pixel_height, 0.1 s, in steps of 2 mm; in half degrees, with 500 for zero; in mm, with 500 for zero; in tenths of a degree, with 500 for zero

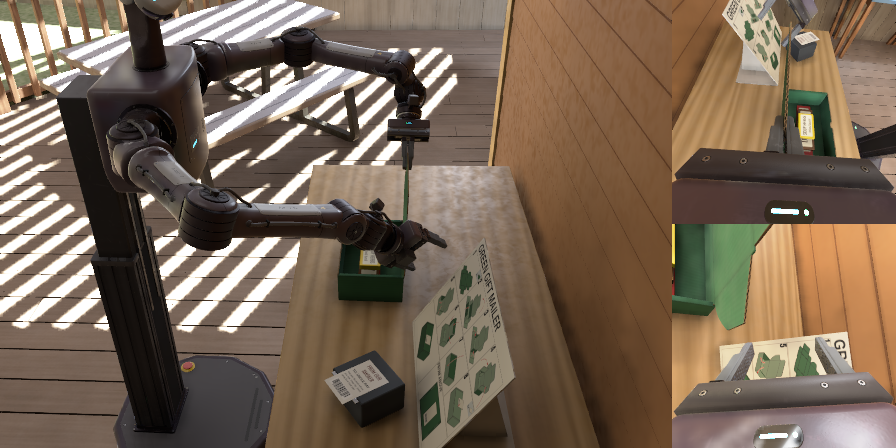R 183 920 1224, 66 62 42, 70 -71 -6, 85. L 168 865 1544, -7 64 -76, -100 -1 8, 2. Base. Camera 1950, -1 56 83, 100 2 0

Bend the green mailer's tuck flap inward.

R425254515 L402164541499500489498 B500500500
